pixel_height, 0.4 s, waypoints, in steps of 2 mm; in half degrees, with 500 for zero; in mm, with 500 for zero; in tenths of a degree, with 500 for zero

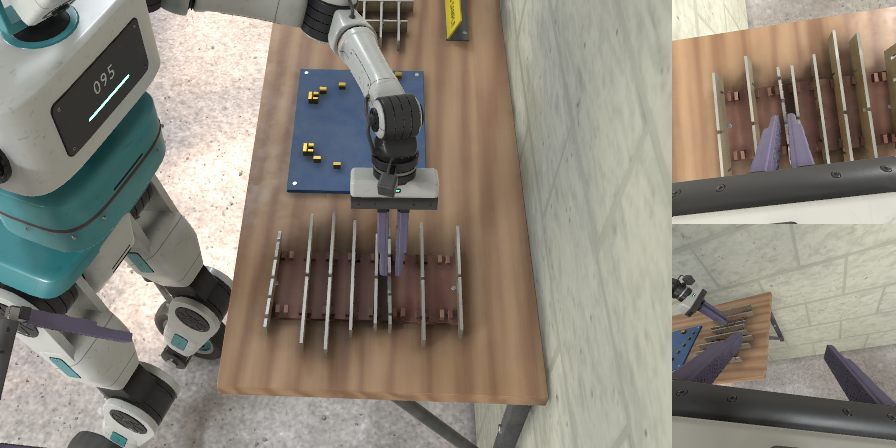R -281 845 413, 83 55 10, -14 38 -92, 128. L 67 1043 732, -1 94 -33, -100 0 3, 12. Base. Camera 1921, -2 79 62, 100 2 0

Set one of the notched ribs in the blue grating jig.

R107395538 L389273426 B500500500
